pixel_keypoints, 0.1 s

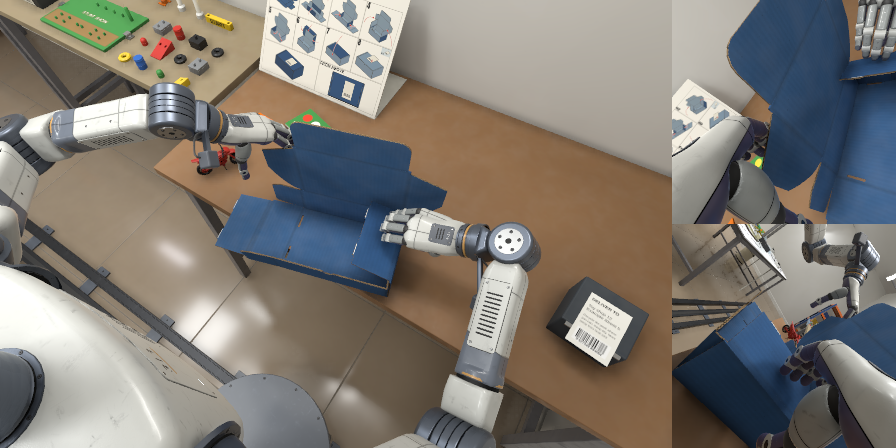R 141 36 795, -23 7 97, -93 -31 -20, 70, tips 15 4 124, 21 88 125, 4 89 125, -12 90 122, -28 92 108. L -138 -125 798, 12 46 88, -88 46 -12, 87, tips 15 5 124, 20 -98 125, 4 -98 126, -12 -98 122, -27 -97 106. Base. Camera 1588, -5 -50 -86

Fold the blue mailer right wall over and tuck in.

R587514501579528500542510502t500500500i500500500m500501499l500500500 L413348500409424501454392500t500499500i501500500m500500500r500500500l500498500 B500500500
